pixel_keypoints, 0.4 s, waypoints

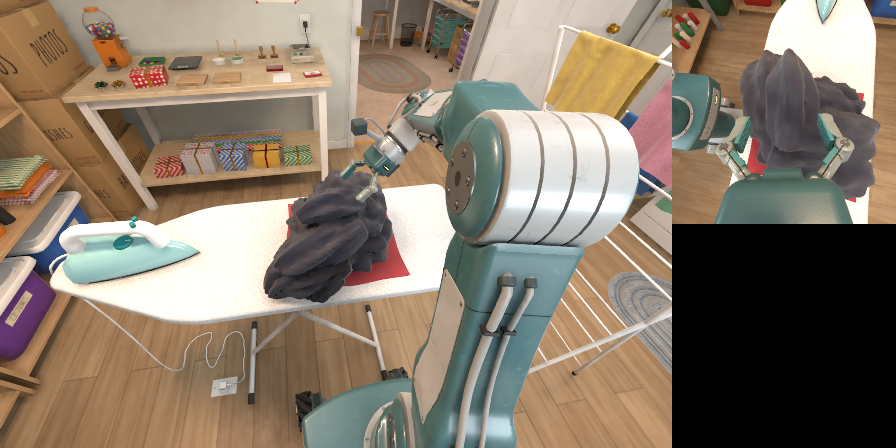R 29 -75 585, -69 66 29, -37 -67 64, 70. Base. Head -13 48. Camera 1482, 0 -67 -74

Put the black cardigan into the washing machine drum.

R545407541513486543498447539 B500500500
